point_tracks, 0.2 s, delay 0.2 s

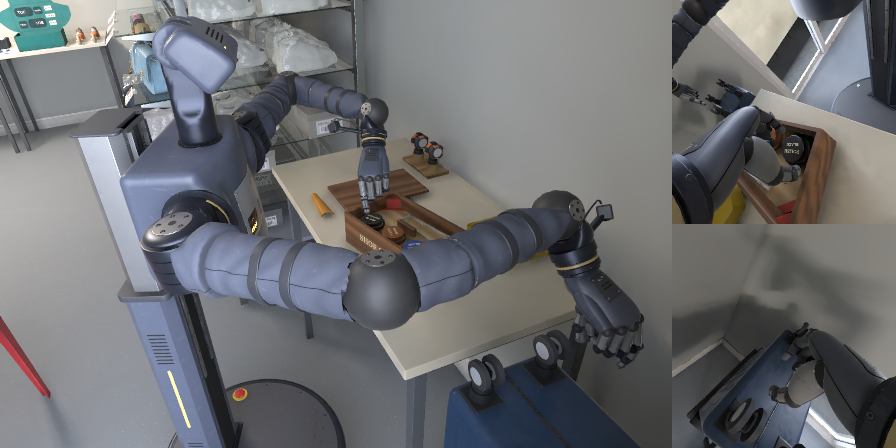R 405 189 740, 6 84 53, 56 41 -72, 30, tips 15 16 124, 15 78 126, 6 44 74, -10 40 66, -22 39 60. L 82 -56 1213, 9 86 49, 15 -50 85, 38, tips 15 -10 124, 15 -83 126, 6 -44 74, -10 -40 66, -22 -39 59. Base. Camera 727, -6 -84 -53
0: (619.7, 286.0, 0.676)
1: (584.8, 337.1, 0.758)
2: (616.1, 356.6, 0.722)
3: (0.015, 0.016, 0.124)
4: (0.015, 0.078, 0.126)
5: (0.006, 0.044, 0.074)
6: (-0.010, 0.040, 0.066)
7: (-0.022, 0.039, 0.060)
10: (364.7, 156.1, 1.154)
11: (368.6, 195.5, 1.238)
12: (366.5, 206.3, 1.188)
13: (0.015, -0.010, 0.124)
14: (0.015, -0.083, 0.126)
15: (0.006, -0.044, 0.074)
16: (-0.010, -0.040, 0.066)
17: (-0.022, -0.039, 0.059)
base: (0.000, 0.000, 0.000)

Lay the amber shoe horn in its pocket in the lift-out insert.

0: (619.3, 285.3, 0.676)
1: (584.4, 336.5, 0.758)
2: (615.9, 356.0, 0.722)
7: (-0.021, 0.039, 0.060)
10: (342.0, 145.7, 1.217)
11: (346.8, 183.4, 1.303)
12: (347.7, 193.2, 1.252)
14: (0.015, -0.082, 0.126)
16: (-0.010, -0.040, 0.065)
17: (-0.022, -0.039, 0.060)
